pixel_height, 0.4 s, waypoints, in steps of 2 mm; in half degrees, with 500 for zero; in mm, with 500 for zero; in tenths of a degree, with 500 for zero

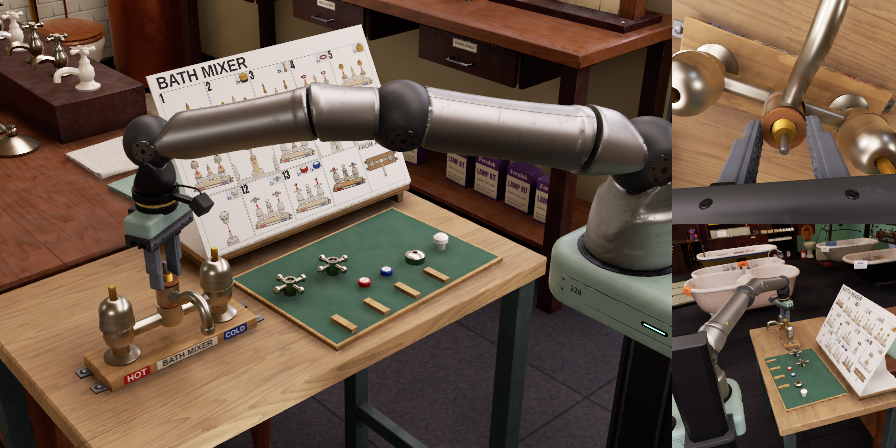R -273 728 1220, 0 100 0, -43 0 -90, 36. Base. Camera 1680, -1 47 89, 100 1 0

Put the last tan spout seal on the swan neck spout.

R164273477500500500511 B500500500
